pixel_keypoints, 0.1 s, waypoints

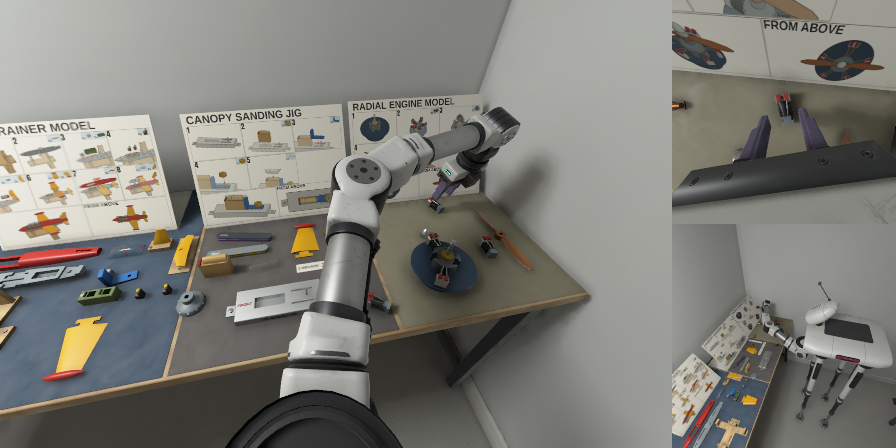R 309 -90 725, -14 51 85, 88 -33 34, 40. Base. Head -11 43. Camera 497, 0 -73 -68

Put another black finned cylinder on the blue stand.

R621425554592469548606461545 B500500500 E502499
